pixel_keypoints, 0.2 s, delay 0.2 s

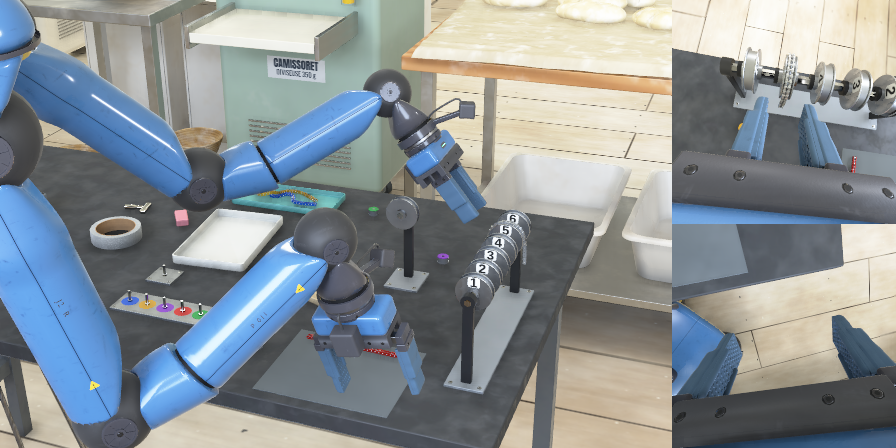R 54 199 1372, 30 81 50, 89 -5 -45, 94. L 213 -26 1682, 60 79 12, -38 41 -83, 33. Base. Camera 890, -3 -90 -43

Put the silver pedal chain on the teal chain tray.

R514622500 L591385499631487499640467499 B500500500
